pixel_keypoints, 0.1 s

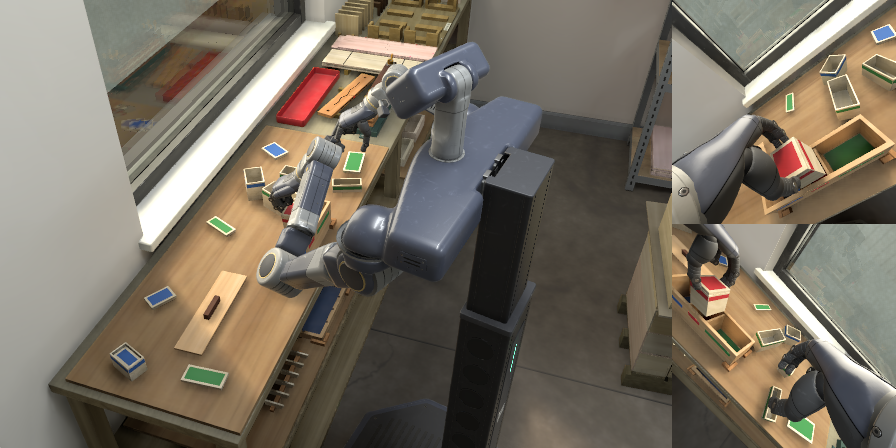R 46 -215 1941, 2 77 64, -100 -5 9, 43, tips 15 17 125, 23 76 125, 7 76 125, -10 41 66, -22 39 60. L -110 -41 1814, 10 73 67, 93 17 -32, 51, tips 15 -13 124, 24 -78 125, 6 -78 125, -10 -42 56, -22 -42 51. Base. Camera 2117, -2 -77 -64

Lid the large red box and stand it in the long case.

R515329500526385500505384500t500501500i500500500m500500500r500500500l500500499 L452422501468478502448474499t501477496i499512498m500512497r500500500l500500500 B500500500
